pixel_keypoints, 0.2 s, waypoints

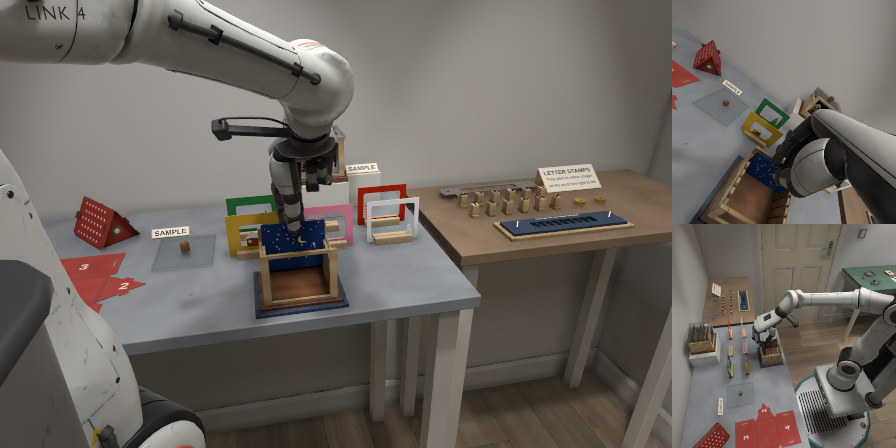R -75 -8 781, 1 87 50, -20 -49 85, 0, tips 21 54 176, 34 75 178, 9 75 178, -14 60 80, -31 59 72. Base. Camera 450, -2 -90 -43

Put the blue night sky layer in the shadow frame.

R451391499456495497455485502t500499500i500503500m500502500r500500500l501500500 B500500500
